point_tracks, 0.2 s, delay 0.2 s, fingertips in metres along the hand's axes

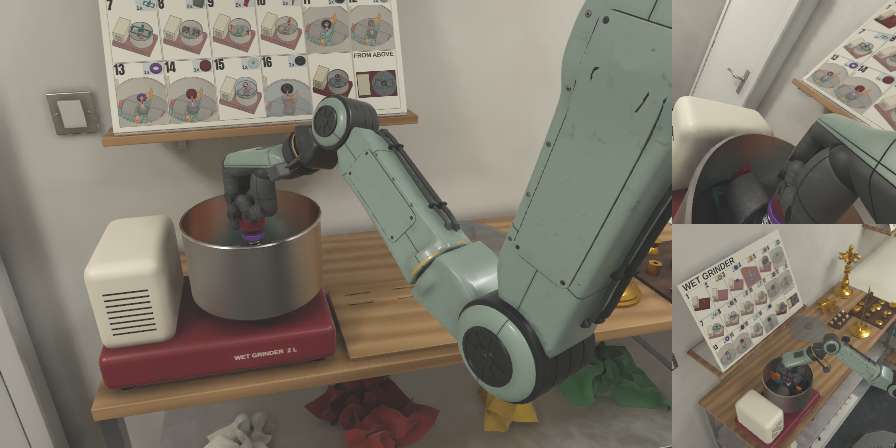R -158 -5 809, -29 81 51, -74 -53 41, 0, tips 27 52 97, 23 58 149, 8 52 90, -13 48 80. Base. Camera 562, -3 -90 -43
0: (253.2, 155.3, 0.747)
1: (242.1, 223.1, 0.805)
2: (233.9, 216.7, 0.813)
3 thumb: (0.027, 0.052, 0.097)
4 index: (0.023, 0.058, 0.149)
5 middle: (0.008, 0.052, 0.090)
6 ring: (-0.013, 0.048, 0.080)
base: (0.000, 0.000, 0.000)

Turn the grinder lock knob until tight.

0: (279.9, 150.0, 0.767)
1: (267.1, 216.5, 0.825)
2: (258.9, 210.3, 0.833)
3 thumb: (0.027, 0.053, 0.097)
4 index: (0.022, 0.062, 0.151)
5 middle: (0.007, 0.052, 0.090)
base: (0.000, 0.000, -0.002)
